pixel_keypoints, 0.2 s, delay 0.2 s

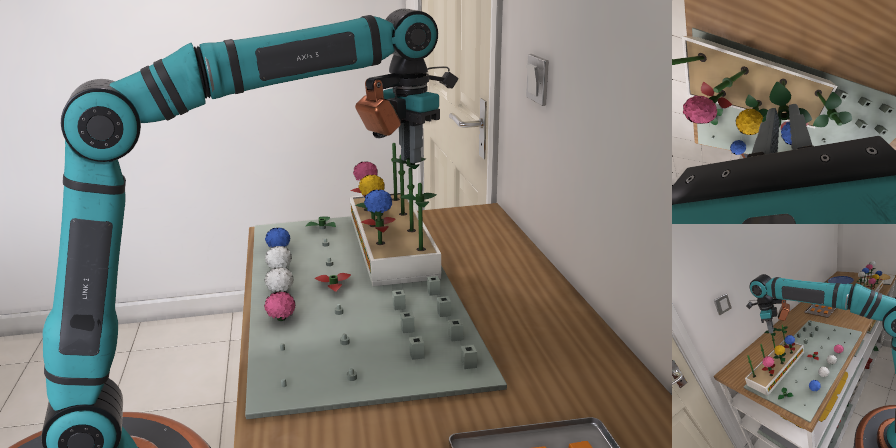R 143 -132 1260, 6 92 38, 58 28 -76, 15. Camera 595, -7 -92 -39

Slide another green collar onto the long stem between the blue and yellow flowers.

R572325509568414507579419511
